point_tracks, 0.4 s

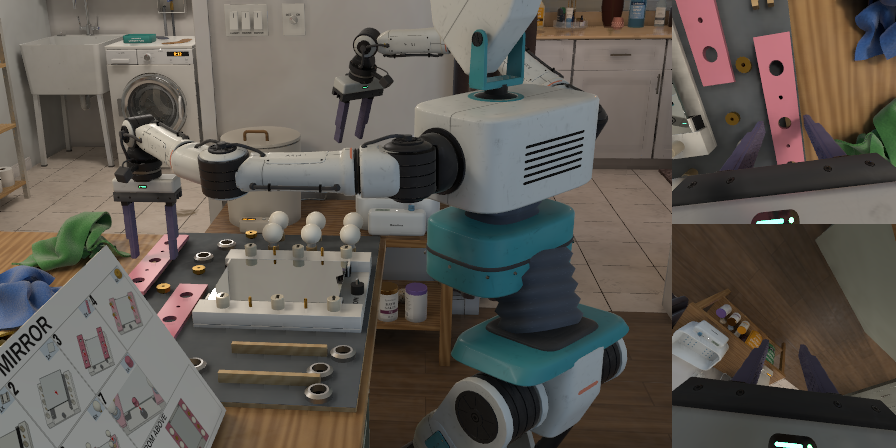R 34 -233 1993, -17 80 58, -82 22 -54, 56. L -381 59 1594, 2 94 35, -99 -2 11, 72. Base. Camera 651, -2 -94 -35
0: (356.4, 93.0, 1.924)
1: (359.5, 131.9, 2.014)
2: (336.2, 136.3, 1.973)
10: (147.3, 196.8, 1.552)
11: (132.2, 250.5, 1.599)
12: (174.6, 251.6, 1.589)
base: (0.000, 0.000, 0.000)

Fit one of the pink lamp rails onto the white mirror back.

0: (356.4, 93.1, 1.924)
1: (359.6, 131.9, 2.014)
2: (336.2, 136.4, 1.973)
10: (147.9, 202.9, 1.558)
11: (138.1, 256.4, 1.603)
12: (169.7, 257.3, 1.595)
